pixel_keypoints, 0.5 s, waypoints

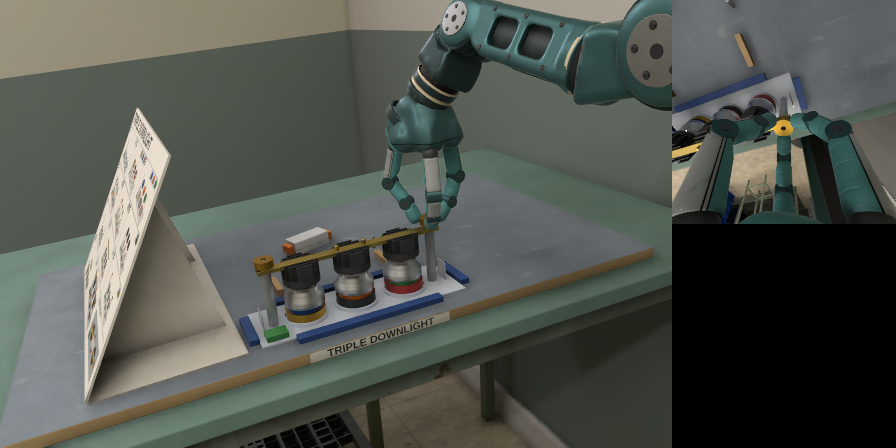R 123 -13 780, 11 93 35, 87 8 -49, 20, tips 0 -19 152, 15 9 152, -16 9 152. Base. Camera 1219, -11 -93 -36

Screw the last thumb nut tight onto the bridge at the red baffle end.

R585350498583480499597485500t500506497i495496498m505495497 B500500500
